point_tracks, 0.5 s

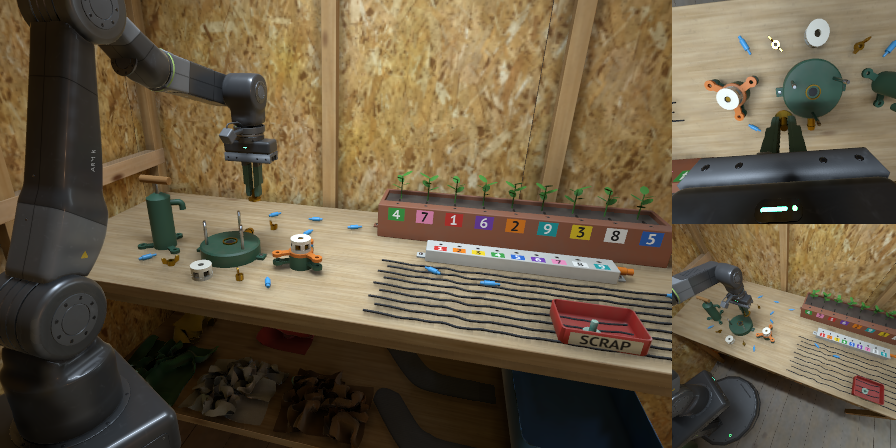R -193 -79 1005, 0 92 38, -96 -10 24, 10. Base. Camera 1341, 0 -93 -38
0: (249.2, 138.6, 0.959)
1: (258.9, 190.1, 1.001)
2: (247.1, 189.0, 1.009)
base: (0.000, 0.000, 0.000)

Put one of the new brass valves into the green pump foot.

0: (248.9, 138.5, 0.960)
1: (256.7, 189.8, 1.003)
2: (248.7, 189.1, 1.008)
base: (-0.040, 0.062, 0.000)
